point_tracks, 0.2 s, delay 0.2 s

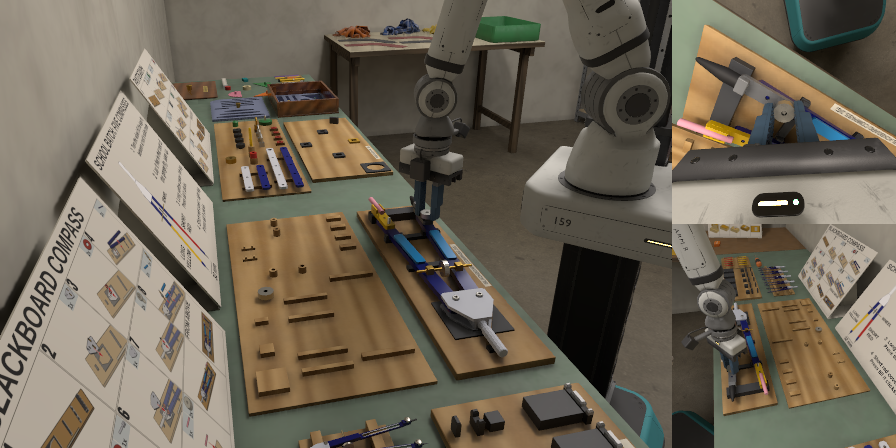R 177 -25 1097, 1 90 44, 74 29 -61, 23. Base. Camera 511, -1 -90 -44
0: (430.4, 150.8, 1.044)
1: (417.2, 207.0, 1.110)
2: (436.0, 213.2, 1.084)
base: (0.000, 0.000, 0.000)

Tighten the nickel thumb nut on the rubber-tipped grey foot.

0: (430.1, 151.0, 1.044)
1: (426.2, 208.0, 1.106)
2: (426.6, 212.5, 1.088)
